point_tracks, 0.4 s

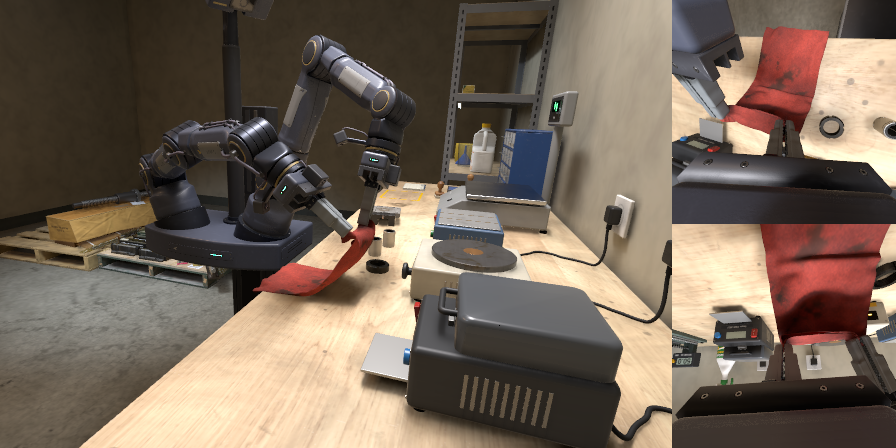R 12 7 650, 72 69 -13, 36 -20 91, 2. L 55 -9 745, -25 97 1, 24 5 97, 3. Camera 321, 3 -96 -27
0: (293.0, 179.8, 0.666)
1: (340.1, 228.3, 0.641)
2: (344.4, 225.7, 0.660)
10: (378.7, 158.6, 0.744)
11: (364.2, 218.5, 0.756)
12: (362.2, 217.7, 0.734)

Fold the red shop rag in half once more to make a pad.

0: (289.9, 170.3, 0.663)
1: (337.2, 218.6, 0.638)
2: (341.5, 216.3, 0.657)
10: (376.1, 149.6, 0.742)
11: (361.5, 209.8, 0.754)
12: (359.6, 208.8, 0.732)
